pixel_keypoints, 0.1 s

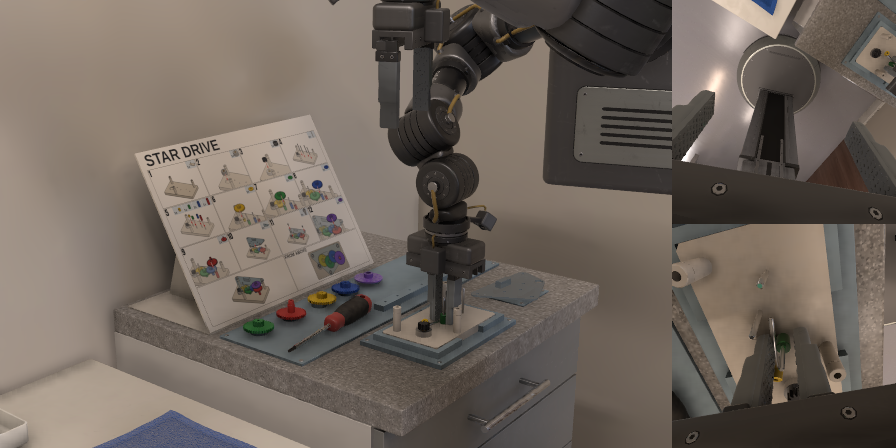R 164 136 1505, 0 96 28, 78 17 -60, 18. L 81 -133 1140, 0 96 29, 37 -27 89, 110. Camera 593, 0 -96 -29

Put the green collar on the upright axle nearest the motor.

R608506497595614498619623496 L570168500
